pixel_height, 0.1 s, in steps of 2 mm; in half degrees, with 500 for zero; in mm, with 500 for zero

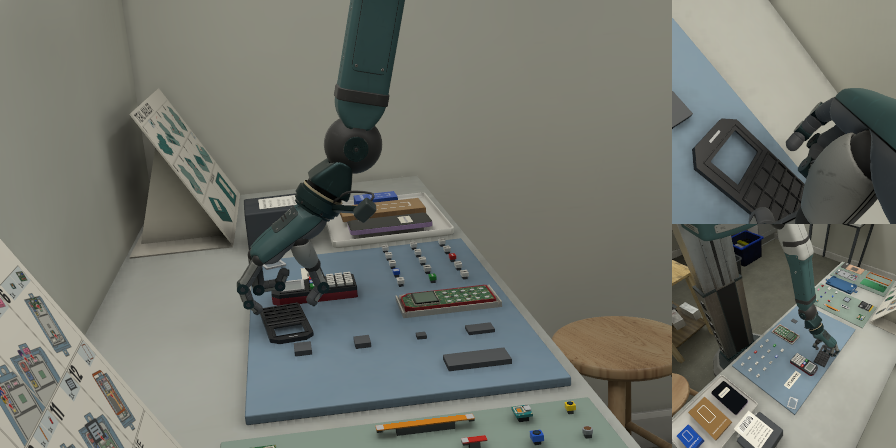R -107 410 1105, -1 100 8, -98 0 -20, 39, tips 15 10 115, 15 84 116, 6 43 74. Camera 1249, -2 26 96, 100 9 0

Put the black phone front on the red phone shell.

R284311415500500501500t499500500i499500500m500500500
